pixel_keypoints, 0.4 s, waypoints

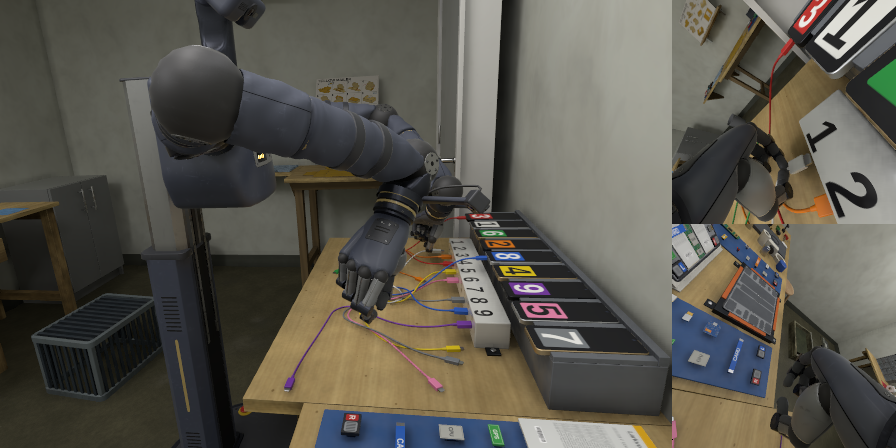R 52 126 584, -12 93 36, -47 26 -84, 6, tips 17 32 106, 18 62 108, 6 44 74, -10 40 66, -21 39 59. L 250 77 1170, -17 95 28, -1 28 -96, 0, tips 16 -39 108, 19 -51 109, 6 -45 62, -10 -44 55, -22 -42 50. Base. Camera 432, -5 -96 -28

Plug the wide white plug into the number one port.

R550516500541628503531642497t500499500i500500500m500500499r500500500l500500500 L606479498596543494594537501t504485491i504515489m500500500r500500500l500500500 B500500500
